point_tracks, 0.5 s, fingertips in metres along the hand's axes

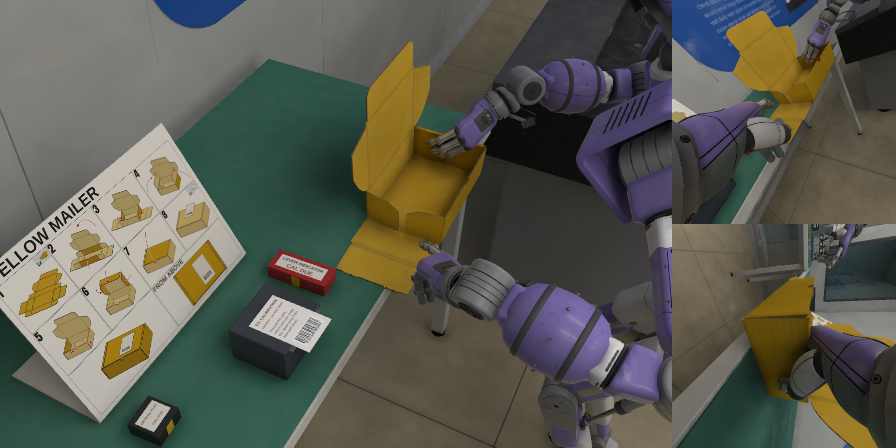R 229 -167 1602, -70 27 66, -41 60 -69, 4, tips 12 39 122, 20 58 124, 4 58 125, -13 59 121. L 174 127 1237, -5 60 80, 35 76 -55, 2, tips 32 -81 92, 27 -143 97, 4 -53 123, -12 -53 121. Base. Camera 1821, -1 -72 -69
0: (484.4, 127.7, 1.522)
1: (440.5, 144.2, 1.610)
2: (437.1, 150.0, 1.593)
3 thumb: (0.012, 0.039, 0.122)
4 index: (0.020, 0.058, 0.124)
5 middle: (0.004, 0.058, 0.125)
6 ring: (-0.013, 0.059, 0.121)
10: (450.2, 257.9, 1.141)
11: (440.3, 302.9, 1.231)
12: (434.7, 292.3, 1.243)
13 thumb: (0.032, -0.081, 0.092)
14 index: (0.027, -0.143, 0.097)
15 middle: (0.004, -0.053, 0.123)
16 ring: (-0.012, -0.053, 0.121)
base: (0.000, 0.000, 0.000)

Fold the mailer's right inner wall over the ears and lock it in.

0: (484.8, 126.9, 1.520)
1: (441.0, 142.7, 1.609)
2: (436.9, 149.2, 1.590)
3 thumb: (0.012, 0.038, 0.122)
4 index: (0.021, 0.060, 0.125)
5 middle: (0.004, 0.061, 0.125)
6 ring: (-0.013, 0.061, 0.121)
10: (450.2, 257.9, 1.141)
11: (440.0, 302.4, 1.231)
12: (434.9, 292.7, 1.242)
13 thumb: (0.040, -0.083, 0.086)
15 middle: (0.007, -0.030, 0.104)
16 ring: (-0.008, -0.028, 0.103)
